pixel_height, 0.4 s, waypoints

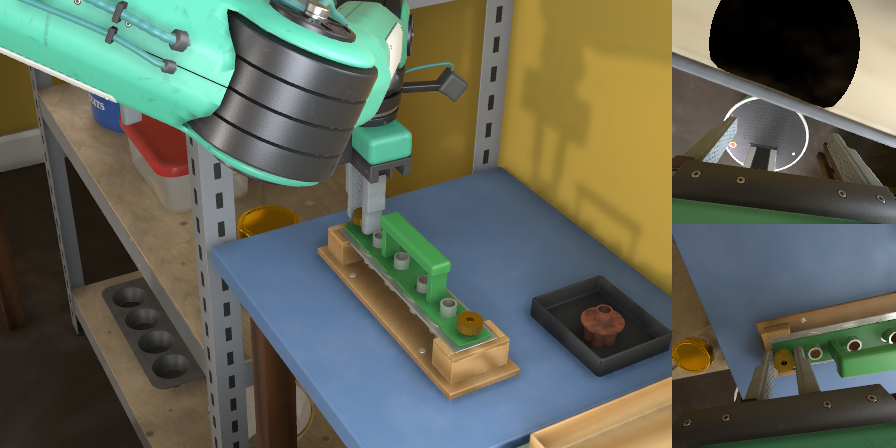R 32 607 951, 0 100 0, 43 0 -90, 24. L -253 509 1043, 0 100 0, 62 0 -78, 110. Base. Camera 666, 0 55 84, 100 0 0

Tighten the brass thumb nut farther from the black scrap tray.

R364212059500613500490 L103091157500500500500 B500500500
